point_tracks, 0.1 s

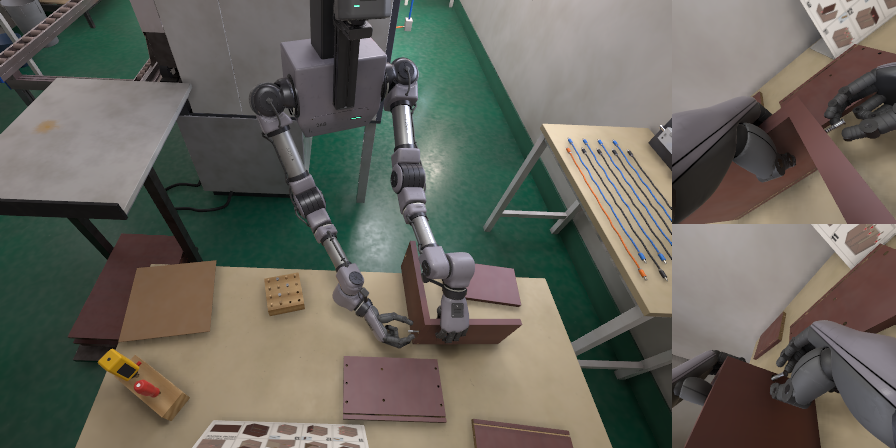R 222 321 1025, 100 6 4, -4 92 -38, 24, tips 15 27 124, 22 67 125, 5 66 125, -11 40 66, -27 38 59. L 310 316 1013, -3 61 79, 1 -79 61, 11, tips 15 -34 123, 22 -60 125, 5 -60 125, -12 -60 121, -31 -60 108. Base. Camera 1855, 3 -61 -79
0: (368.8, 326.8, 1.020)
1: (407.8, 321.3, 1.033)
2: (408.4, 336.5, 1.016)
3: (0.015, 0.027, 0.124)
4: (0.022, 0.067, 0.125)
5: (0.005, 0.066, 0.125)
6: (-0.011, 0.040, 0.066)
7: (-0.027, 0.038, 0.059)
10: (450.5, 312.7, 0.917)
11: (437.7, 323.6, 1.022)
12: (439.5, 333.8, 1.003)
13: (0.015, -0.034, 0.123)
14: (0.022, -0.060, 0.125)
15: (0.005, -0.060, 0.125)
16: (-0.012, -0.060, 0.121)
17: (-0.031, -0.060, 0.108)
base: (0.000, 0.000, 0.000)

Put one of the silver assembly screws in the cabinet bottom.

0: (364.6, 326.7, 1.019)
1: (403.6, 321.1, 1.033)
2: (404.2, 336.5, 1.016)
3: (0.015, 0.027, 0.125)
5: (0.005, 0.067, 0.125)
6: (-0.012, 0.040, 0.066)
10: (450.3, 312.8, 0.917)
11: (437.8, 325.5, 1.018)
12: (439.0, 332.1, 1.006)
13: (0.025, -0.085, 0.087)
14: (0.019, -0.029, 0.109)
15: (0.005, -0.042, 0.116)
16: (-0.011, -0.053, 0.119)
17: (-0.036, -0.060, 0.108)
